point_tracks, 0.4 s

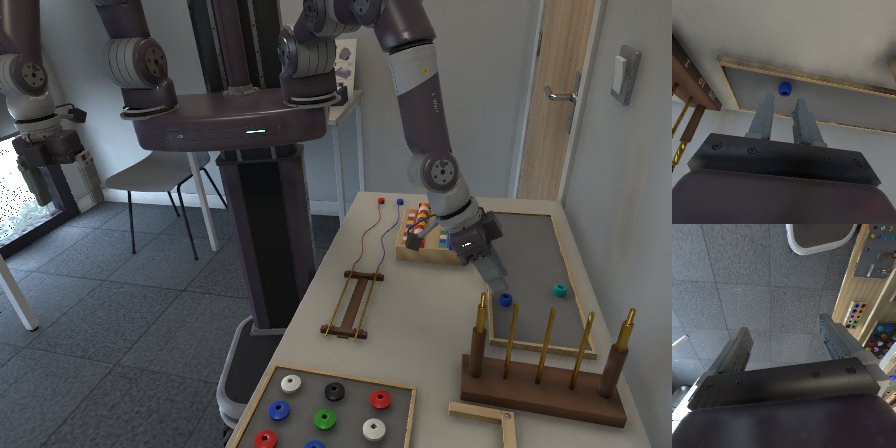R -508 -53 818, 8 87 49, 100 -5 -6, 94. L 275 91 728, 56 78 28, 27 -49 83, 30. Base. Camera 519, -8 -87 -49
0: (43.2, 134.7, 0.759)
1: (40.7, 197.2, 0.822)
2: (97.8, 193.8, 0.815)
10: (462.9, 221.5, 0.694)
11: (495.9, 268.1, 0.748)
12: (497.2, 285.6, 0.707)
base: (0.000, 0.000, 0.000)

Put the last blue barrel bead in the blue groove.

0: (43.3, 134.7, 0.759)
1: (40.7, 197.3, 0.822)
2: (97.8, 193.8, 0.815)
10: (467.8, 238.6, 0.707)
11: (499.8, 283.2, 0.761)
12: (501.3, 301.3, 0.720)
